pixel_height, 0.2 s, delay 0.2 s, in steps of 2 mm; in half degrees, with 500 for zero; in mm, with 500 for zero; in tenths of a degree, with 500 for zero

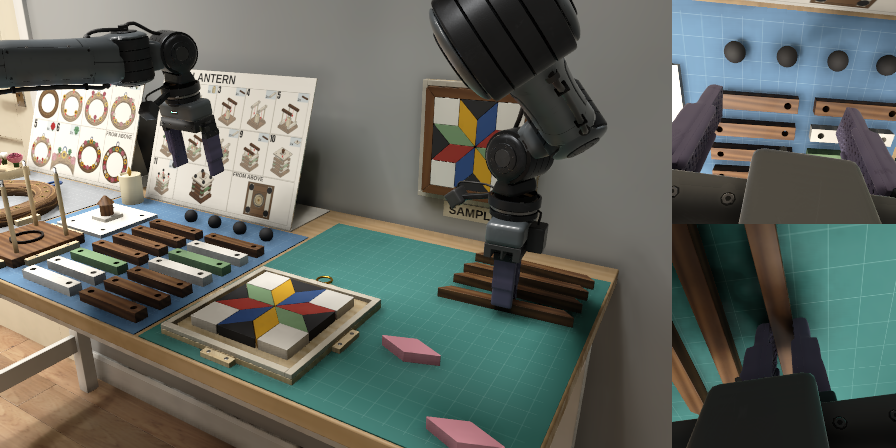R 242 393 753, 0 100 0, -48 0 -88, 16. L -264 279 1076, 10 99 13, 79 0 -62, 94. Base. Camera 1219, 0 35 94, 100 1 0

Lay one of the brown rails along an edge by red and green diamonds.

R501278426500496500492
